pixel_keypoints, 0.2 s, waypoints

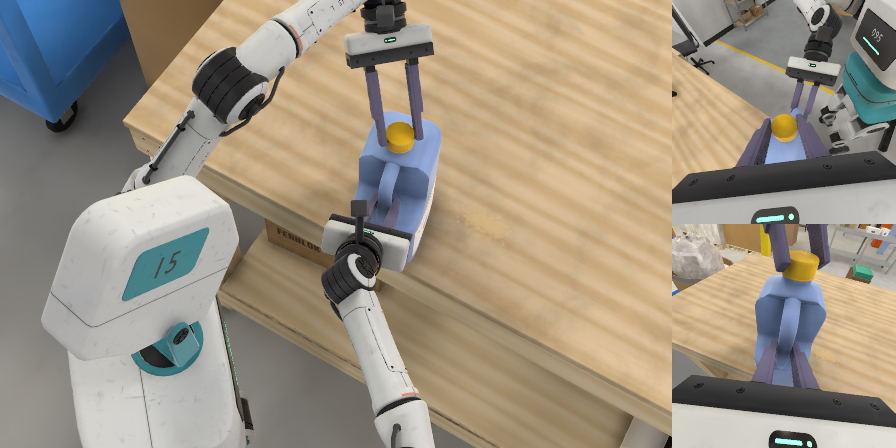R 81 -32 1559, 25 -43 87, 96 25 -15, 24. L 101 -140 1480, 15 94 31, -98 18 -8, 46. Camera 1552, -1 -46 -89

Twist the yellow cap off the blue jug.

R532516500538466500557472501 L547256499547373499580358501
